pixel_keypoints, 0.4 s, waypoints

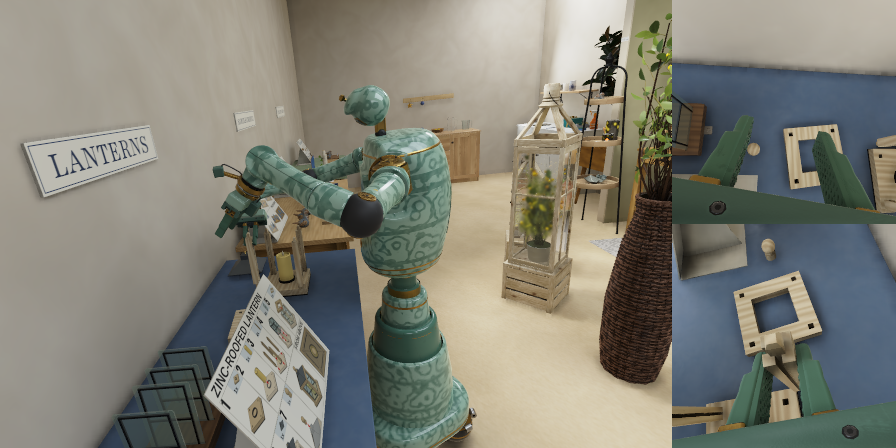R -310 66 1316, 6 90 -43, -100 9 3, 21. L -289 11 957, -55 75 38, 19 -33 92, 52. Base. Camera 689, -10 -94 -33

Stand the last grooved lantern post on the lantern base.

R423482512425525513419525513 L411452498396498499383512500 B500500501
